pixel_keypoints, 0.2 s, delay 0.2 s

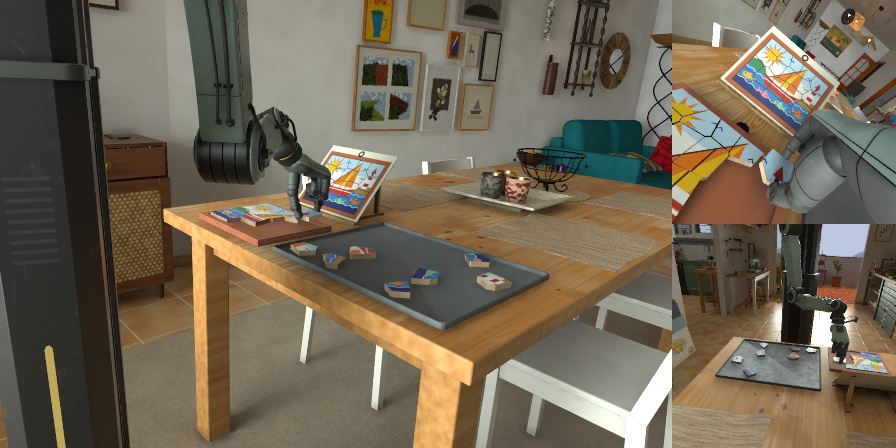R -72 -37 1275, 2 94 34, 70 -25 67, 26, tips 20 25 149, 19 86 150, 8 54 76, -13 51 67. Base. Camera 371, 5 -96 -27

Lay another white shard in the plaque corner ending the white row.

R469410502466479506475475498t501511498i501489498m500499501r500499501 B500500500
